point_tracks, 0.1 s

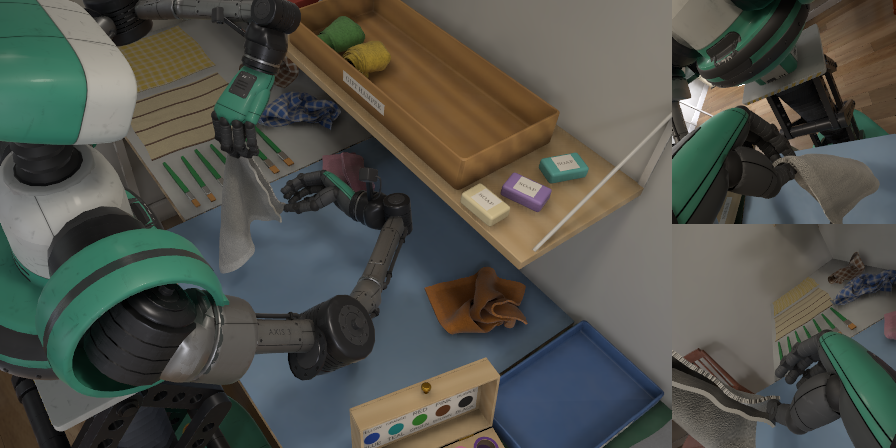R -90 -48 1248, -95 28 14, -12 -74 66, 26, tips 15 26 124, 21 68 125, 4 68 125, -13 66 122, -28 69 109. L -163 -133 1078, -1 66 75, 55 -62 55, 0, tips 17 -43 123, 21 -57 125, 4 -55 124, -12 -52 122, -27 -54 109. Base. Camera 1092, 1 -67 -75
0: (347.7, 180.4, 1.231)
1: (289.5, 206.8, 1.233)
2: (287.8, 189.7, 1.264)
3: (0.015, 0.026, 0.124)
4: (0.021, 0.068, 0.125)
5: (0.004, 0.068, 0.125)
6: (-0.013, 0.066, 0.122)
7: (-0.028, 0.069, 0.109)
10: (229.3, 84.4, 0.988)
11: (241.5, 140.1, 1.084)
12: (233.9, 146.7, 1.072)
13: (0.017, -0.043, 0.123)
14: (0.021, -0.057, 0.125)
15: (0.004, -0.055, 0.124)
16: (-0.012, -0.052, 0.122)
17: (-0.027, -0.054, 0.109)
base: (0.000, 0.000, 0.000)

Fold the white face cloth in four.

0: (344.6, 180.5, 1.231)
1: (286.3, 206.2, 1.234)
2: (284.9, 190.4, 1.263)
3: (0.015, 0.029, 0.124)
4: (0.021, 0.066, 0.125)
5: (0.004, 0.067, 0.125)
6: (-0.013, 0.062, 0.122)
7: (-0.028, 0.065, 0.109)
10: (229.3, 84.2, 0.987)
11: (241.6, 139.9, 1.083)
12: (233.9, 146.6, 1.072)
13: (0.016, -0.051, 0.120)
14: (0.020, -0.051, 0.122)
15: (0.004, -0.054, 0.124)
